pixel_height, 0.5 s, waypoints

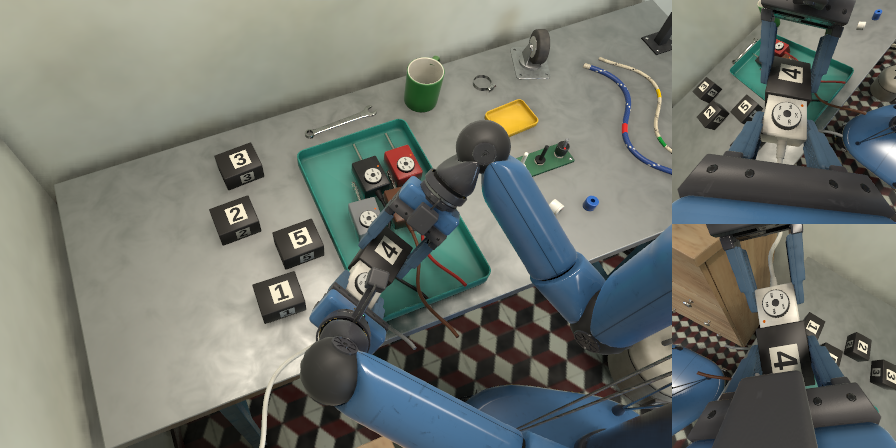R 73 827 393, -59 69 -43, -78 -34 53, 65. L 30 820 324, 16 70 69, 78 34 -53, 55. Camera 1033, 0 88 48, 100 0 0

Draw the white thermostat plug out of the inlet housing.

R384254206500501500490 L349307219500499500490
